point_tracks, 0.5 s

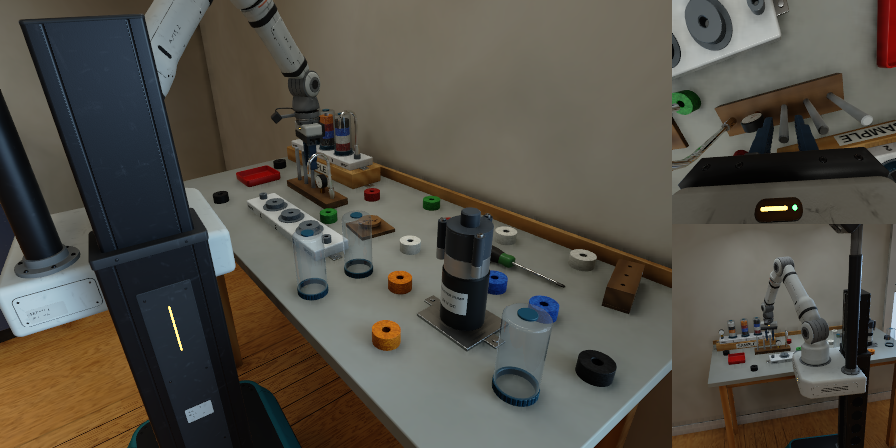R -73 -177 1222, 6 90 43, -36 -38 85, 30. Base. Camera 465, -6 -90 -44
0: (306.6, 121.6, 1.171)
1: (312.9, 165.0, 1.201)
2: (307.5, 160.5, 1.244)
base: (0.000, 0.000, 0.000)

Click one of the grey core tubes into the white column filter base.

0: (306.6, 121.5, 1.170)
1: (311.5, 163.9, 1.211)
2: (308.7, 161.5, 1.233)
